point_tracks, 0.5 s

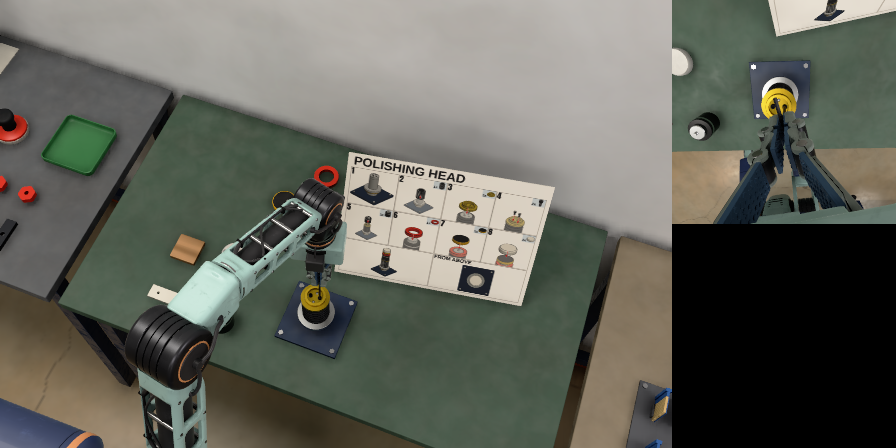R -32 103 1528, -1 48 88, 99 12 -6, 3. Base. Camera 1614, 0 -48 -88
0: (317.6, 247.9, 1.422)
1: (312.5, 275.3, 1.528)
2: (324.2, 276.7, 1.527)
base: (0.000, 0.000, 0.000)

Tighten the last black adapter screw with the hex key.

0: (315.9, 242.3, 1.402)
1: (312.1, 272.8, 1.506)
2: (321.9, 269.6, 1.509)
